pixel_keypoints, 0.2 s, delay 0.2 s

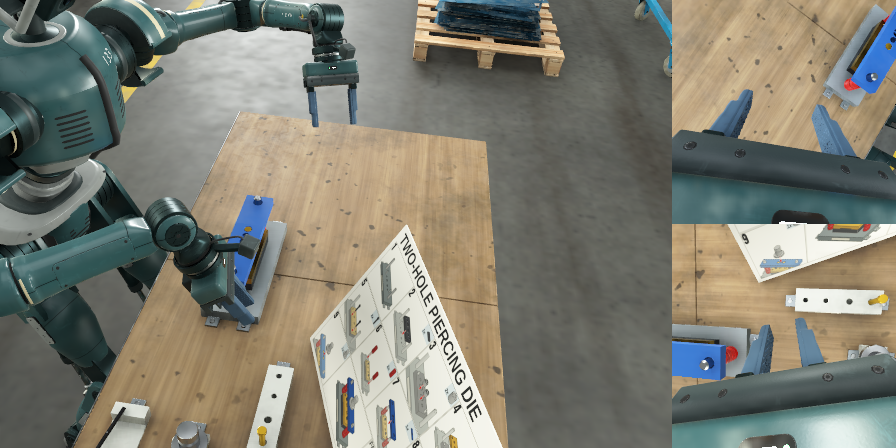R -146 136 1009, 41 65 64, 12 66 -74, 28. L -4 -222 1340, 8 98 16, -97 12 -21, 72. Base. Camera 925, 6 -75 -66

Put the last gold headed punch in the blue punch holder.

R368640425413696423407736419 L493258500
